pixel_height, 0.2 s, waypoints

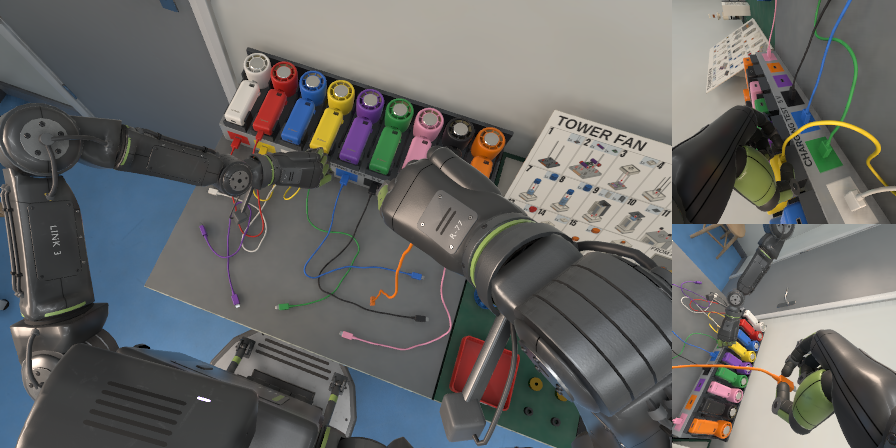R 97 406 153, 28 85 45, -84 -1 54, 2, tips 17 35 107, 19 58 108, 7 45 63, -10 43 56, -22 42 51. L -42 856 429, 26 63 73, -94 -2 35, 10, tips 18 -29 107, 17 -65 108, 7 -43 74, -10 -40 66, -22 -39 59. Base. Camera 951, 1 95 32, 100 -1 0

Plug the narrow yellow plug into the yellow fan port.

R430205545500500500499t501510495i502487490m500499500r500500500l501499501 L313160095500500500497t500497499i500502500m500500500r500500500l500500500
